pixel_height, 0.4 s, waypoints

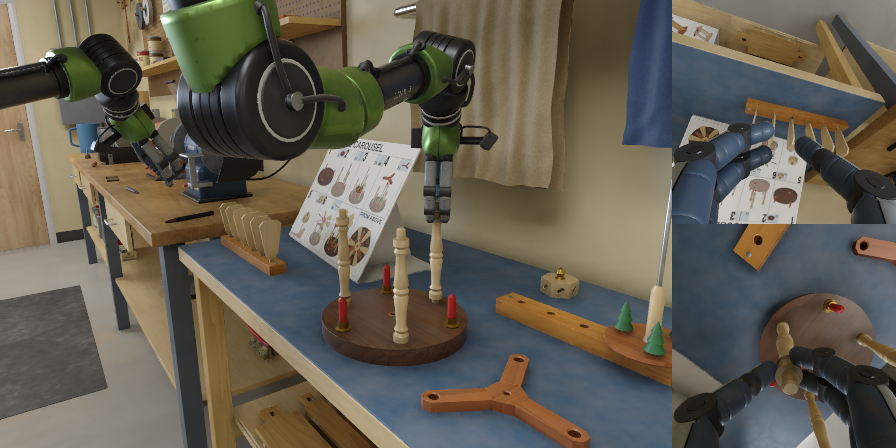R 160 180 778, -2 100 -4, -26 -4 -97, 11, tips 0 -13 144, 12 13 146, -12 16 146. L -328 129 941, 33 87 37, -71 -3 70, 17, tips 0 18 146, 12 -17 146, -12 -17 146. Base. Camera 361, -1 24 97, 100 3 0

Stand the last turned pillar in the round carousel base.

R437216172501500500489t500513495i500491496m500487495 L166174232500500500501t500500500i500500500m500500500 B500500500
